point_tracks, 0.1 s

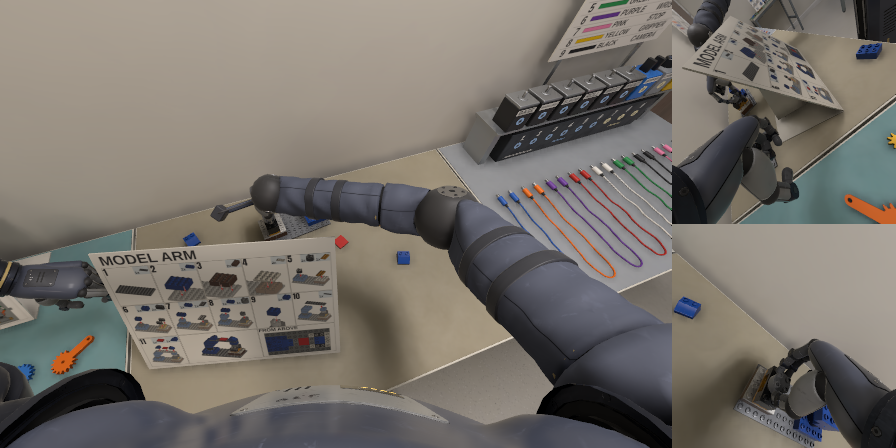R -181 -26 734, 0 54 84, -43 -76 48, 24, tips 14 26 124, 23 65 125, 6 66 125, -10 43 56, -22 42 51. L -507 167 590, 0 54 84, -97 19 -12, 22, tips 17 -21 106, 17 -73 107, 6 -44 74, -10 -41 66, -22 -39 59. Base. Head 2 57. Camera 691, 0 -54 -84
0: (255.5, 183.1, 0.633)
1: (269.0, 219.5, 0.723)
2: (263.8, 207.0, 0.745)
3: (0.014, 0.026, 0.124)
4: (0.023, 0.065, 0.125)
5: (0.006, 0.066, 0.125)
6: (-0.010, 0.043, 0.056)
7: (-0.022, 0.042, 0.051)
10: (46.0, 281.6, 0.489)
11: (85.0, 304.3, 0.587)
12: (106.2, 299.8, 0.592)
13: (0.017, -0.021, 0.106)
14: (0.017, -0.073, 0.107)
15: (0.006, -0.044, 0.074)
16: (-0.010, -0.041, 0.066)
17: (-0.022, -0.039, 0.059)
base: (0.000, 0.000, 0.000)
head: (0.029, 0.999)

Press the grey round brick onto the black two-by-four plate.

0: (256.3, 184.3, 0.636)
1: (268.7, 218.2, 0.730)
2: (265.3, 209.9, 0.745)
3: (0.018, 0.059, 0.112)
4: (0.021, 0.047, 0.119)
5: (0.005, 0.050, 0.119)
7: (-0.021, 0.042, 0.051)
10: (46.3, 281.3, 0.489)
11: (85.1, 304.1, 0.588)
12: (106.4, 299.6, 0.593)
13: (0.016, -0.021, 0.106)
17: (-0.021, -0.039, 0.059)
